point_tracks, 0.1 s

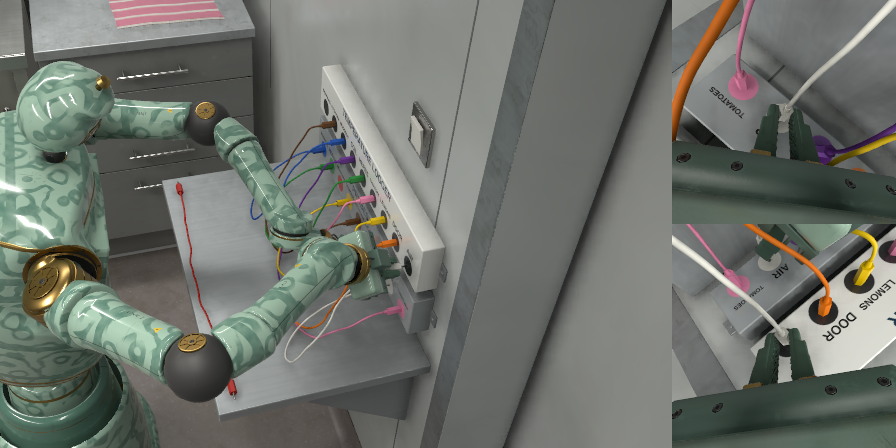R 99 79 1456, 56 9 83, -23 -94 25, 13. L 74 119 1589, 76 53 36, -29 -22 93, 13. Base. Camera 1269, 5 -72 -69
0: (354.3, 263.9, 1.357)
1: (392.1, 275.6, 1.451)
2: (387.5, 258.0, 1.460)
10: (326.0, 251.4, 1.545)
11: (369.8, 280.6, 1.604)
12: (375.4, 285.4, 1.573)
base: (0.000, 0.000, 0.000)

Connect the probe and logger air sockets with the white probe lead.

0: (357.6, 263.7, 1.358)
1: (394.3, 272.0, 1.455)
2: (391.5, 261.2, 1.460)
10: (328.4, 251.2, 1.547)
11: (373.2, 281.2, 1.600)
12: (376.6, 284.2, 1.581)
